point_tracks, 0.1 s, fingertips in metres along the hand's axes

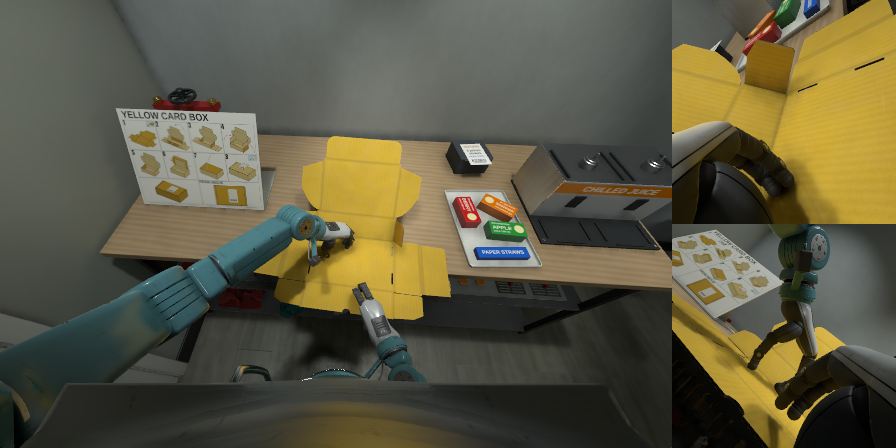R 65 211 666, -19 -2 98, -24 -97 -7, 52, tips 15 14 124, 21 80 125, 4 81 125. L 4 75 750, 0 59 81, -84 43 -31, 51, tips 15 -13 124, 21 -78 125, 4 -80 125. Base. Head 0 54. Camera 1431, 0 -58 -81
0: (375.1, 320.8, 0.548)
1: (362.6, 315.3, 0.669)
2: (356.3, 289.7, 0.664)
3 thumb: (0.015, 0.014, 0.124)
4 index: (0.021, 0.080, 0.125)
5 middle: (0.004, 0.081, 0.125)
10: (336.7, 224.9, 0.653)
11: (326.3, 253.8, 0.739)
12: (346.3, 242.8, 0.761)
13 thumb: (0.015, -0.013, 0.124)
14 index: (0.021, -0.078, 0.125)
15 middle: (0.004, -0.080, 0.125)
base: (0.000, 0.000, 0.000)
head: (0.000, 0.950)

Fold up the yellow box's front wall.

0: (375.5, 320.3, 0.549)
1: (362.9, 315.0, 0.669)
2: (356.7, 289.4, 0.664)
3 thumb: (0.016, 0.014, 0.124)
4 index: (0.021, 0.080, 0.126)
10: (336.1, 227.5, 0.660)
11: (324.9, 256.3, 0.745)
12: (345.6, 244.9, 0.769)
13 thumb: (0.015, -0.013, 0.125)
14 index: (0.021, -0.084, 0.126)
15 middle: (0.004, -0.082, 0.126)
